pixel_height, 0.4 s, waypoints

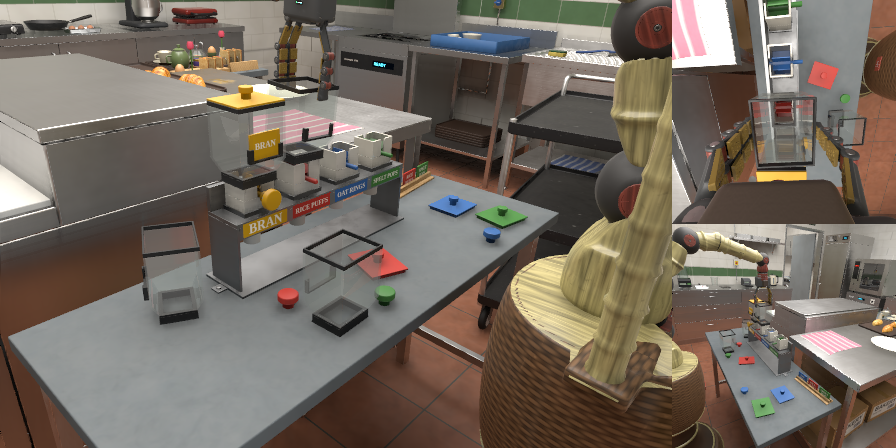R -55 198 1023, -6 100 1, 73 5 -68, 90. Base. Camera 566, 1 43 90, 100 -3 0

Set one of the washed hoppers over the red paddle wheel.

R301089363500500499496 B500500500
